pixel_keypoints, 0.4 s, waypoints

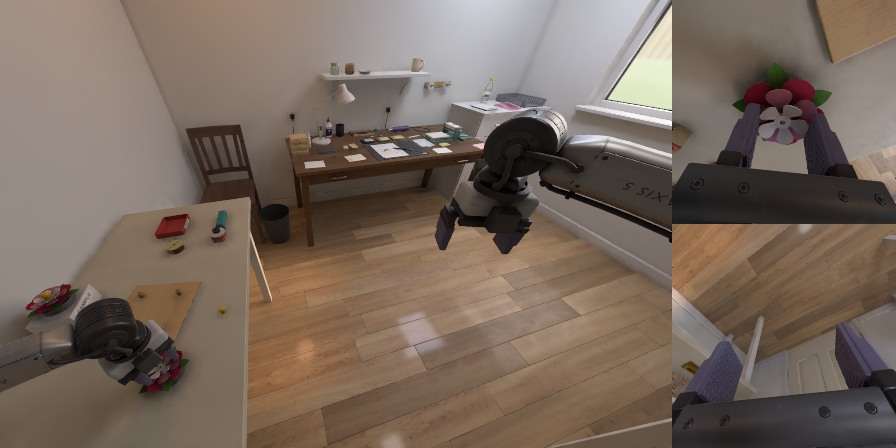R 242 29 398, 0 77 64, 100 6 -7, 94. L -398 313 499, 0 77 63, 53 -54 66, 47. Base. Camera 614, 0 -77 -63

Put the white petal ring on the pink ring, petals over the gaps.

L291673506340685511304733498 B500500500
